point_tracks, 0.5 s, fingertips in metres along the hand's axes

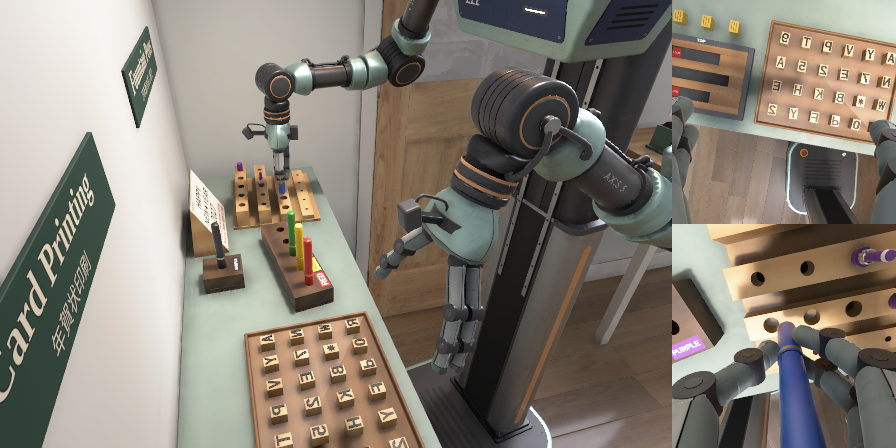R -135 -117 1083, -1 82 58, -5 -58 82, 7, tips 0 -11 145, 12 15 146, -12 11 145. L 88 96 492, -35 84 41, -37 -52 77, 126, tips 0 75 145, 12 -74 147, -12 -74 147. Base. Camera 625, 0 -83 -56
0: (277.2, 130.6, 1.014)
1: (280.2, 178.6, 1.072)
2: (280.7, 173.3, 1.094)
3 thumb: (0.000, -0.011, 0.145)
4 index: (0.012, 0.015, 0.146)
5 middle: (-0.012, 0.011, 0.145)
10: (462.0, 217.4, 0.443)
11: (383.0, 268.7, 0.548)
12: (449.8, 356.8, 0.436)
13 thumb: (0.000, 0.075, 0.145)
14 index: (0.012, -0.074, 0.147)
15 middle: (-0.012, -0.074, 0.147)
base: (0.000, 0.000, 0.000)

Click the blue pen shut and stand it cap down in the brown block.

0: (280.4, 153.8, 0.916)
1: (286.9, 203.6, 0.980)
2: (279.9, 201.0, 0.989)
3 thumb: (0.000, 0.001, 0.139)
4 index: (0.012, 0.003, 0.142)
5 middle: (-0.012, 0.004, 0.142)
10: (462.7, 218.1, 0.443)
11: (383.4, 269.1, 0.548)
12: (450.3, 357.4, 0.436)
